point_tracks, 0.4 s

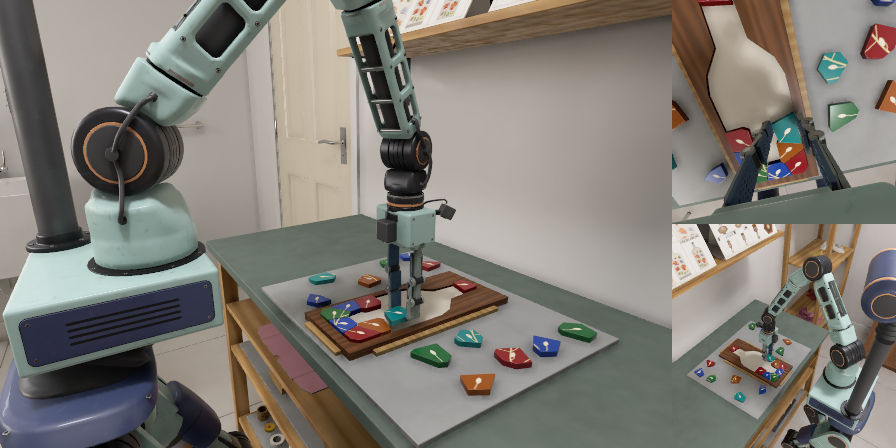R 126 145 781, 3 96 27, 50 22 -84, 41. Base. Camera 419, -3 -96 -27
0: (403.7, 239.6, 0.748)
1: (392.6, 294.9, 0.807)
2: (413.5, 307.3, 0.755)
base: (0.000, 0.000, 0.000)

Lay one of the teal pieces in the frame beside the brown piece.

0: (404.0, 245.2, 0.750)
1: (393.9, 300.5, 0.806)
2: (412.8, 312.1, 0.759)
